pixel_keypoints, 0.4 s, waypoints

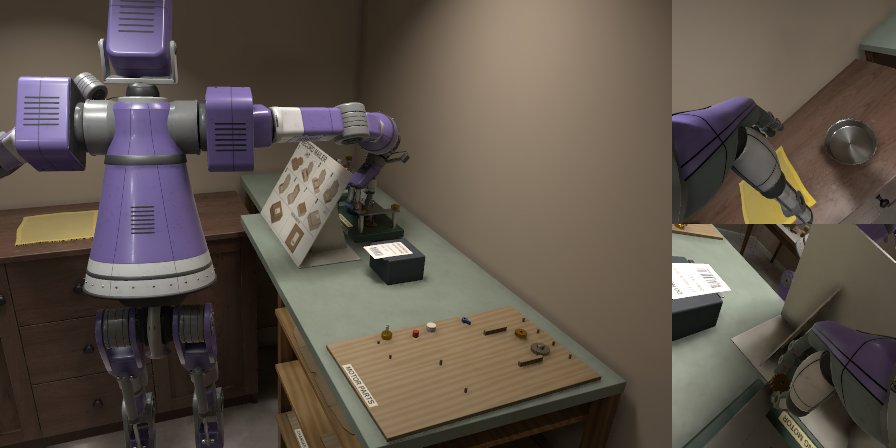R 79 -48 1687, -4 92 39, -75 23 -62, 19, tips 14 30 124, 24 64 125, 7 63 125, -10 41 60. L -692 -237 1697, -4 92 39, 18 39 -90, 96, tips 15 12 123, 21 -106 124, 4 -106 125, -13 -107 122. Base. Camera 725, 4 -92 -39

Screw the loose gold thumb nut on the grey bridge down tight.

R527419499529476491521475507t502510498i499496499m499495498r500501496 L272326500
